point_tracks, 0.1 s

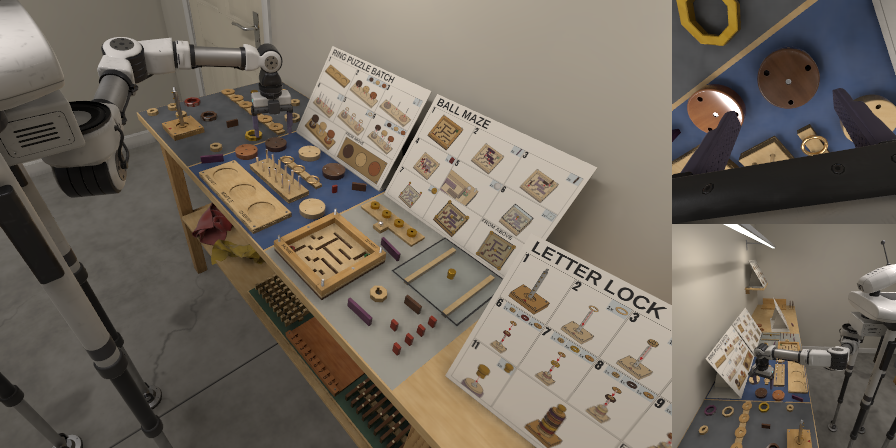R -197 -293 1278, -5 76 65, 95 -17 26, 92. Base. Camera 696, 4 -75 -66
0: (270.2, 93.2, 1.200)
1: (254.6, 131.9, 1.263)
2: (289.8, 128.1, 1.293)
base: (0.000, 0.000, 0.000)

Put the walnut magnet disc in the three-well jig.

0: (270.4, 94.8, 1.208)
1: (257.1, 133.3, 1.273)
2: (288.3, 129.5, 1.299)
